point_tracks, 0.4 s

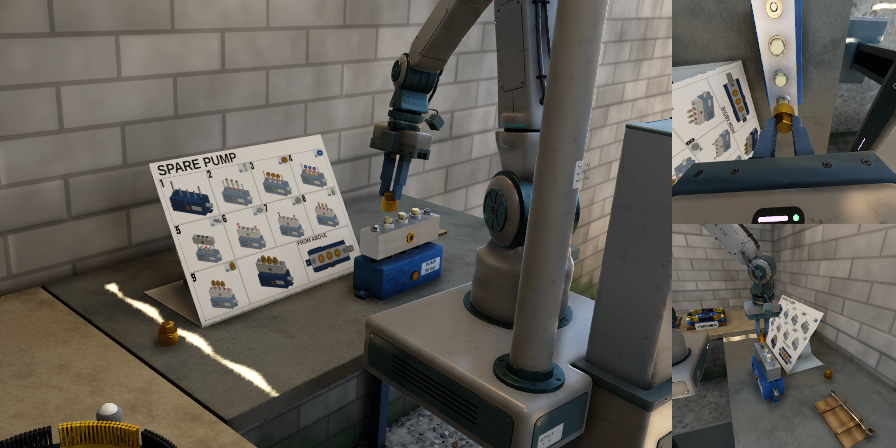R 105 -63 1356, -19 97 18, 71 26 -66, 19. Base. Camera 587, 4 -94 -33
0: (402.5, 128.4, 1.334)
1: (382.1, 187.9, 1.369)
2: (397.5, 192.6, 1.343)
base: (0.000, 0.000, 0.000)

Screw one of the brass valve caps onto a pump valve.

0: (401.5, 142.3, 1.341)
1: (382.8, 201.6, 1.374)
2: (395.0, 205.6, 1.353)
